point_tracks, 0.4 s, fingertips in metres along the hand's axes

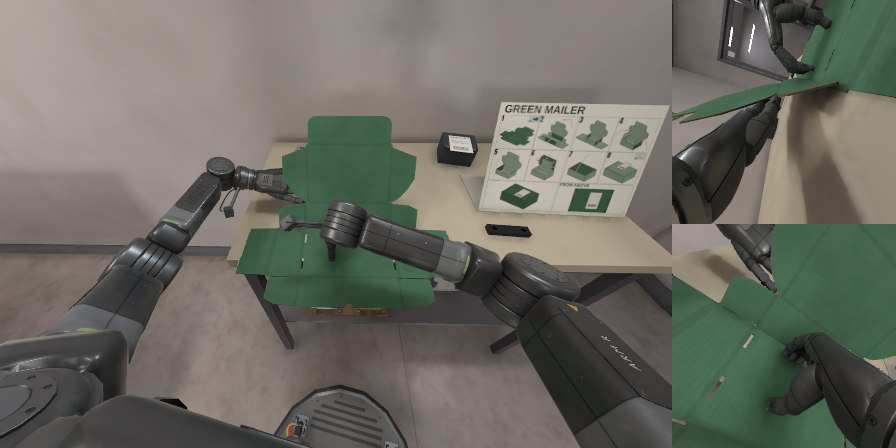R -10 52 618, -6 67 74, 3 -74 67, 70, tips 15 4 124, 21 90 126, 4 89 125, -12 90 122, -27 92 108. L -122 -89 738, 53 18 83, -85 4 53, 27, tips 50 -106 73, 26 -142 98, 4 -154 102, -18 -145 97, -40 -123 85. Base. Head 13 45. Camera 1385, -1 -68 -73
0: (333.5, 210.6, 0.528)
1: (330.5, 256.9, 0.588)
2: (331.8, 229.6, 0.648)
3 thumb: (0.015, 0.004, 0.124)
4 index: (0.021, 0.090, 0.126)
5 middle: (0.004, 0.089, 0.125)
6 ring: (-0.012, 0.090, 0.122)
7 little: (-0.027, 0.092, 0.108)
10: (267.2, 182.5, 0.638)
11: (291.0, 195.5, 0.750)
12: (302.2, 194.0, 0.725)
13 thumb: (0.050, -0.106, 0.073)
14 index: (0.026, -0.142, 0.098)
15 middle: (0.004, -0.154, 0.102)
16 ring: (-0.018, -0.145, 0.097)
17 little: (-0.040, -0.123, 0.085)
base: (0.000, 0.000, 0.000)
head: (0.229, 0.782)

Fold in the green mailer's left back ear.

0: (334.2, 213.3, 0.536)
1: (330.9, 260.1, 0.592)
2: (332.3, 231.6, 0.657)
3 thumb: (0.017, 0.003, 0.124)
4 index: (0.021, 0.089, 0.126)
5 middle: (0.004, 0.098, 0.126)
7 little: (-0.028, 0.092, 0.108)
10: (258.4, 187.6, 0.667)
11: (280.4, 205.1, 0.777)
12: (292.9, 201.4, 0.752)
13 thumb: (0.060, -0.101, 0.075)
14 index: (0.026, -0.143, 0.097)
16 ring: (-0.018, -0.144, 0.098)
17 little: (-0.040, -0.123, 0.086)
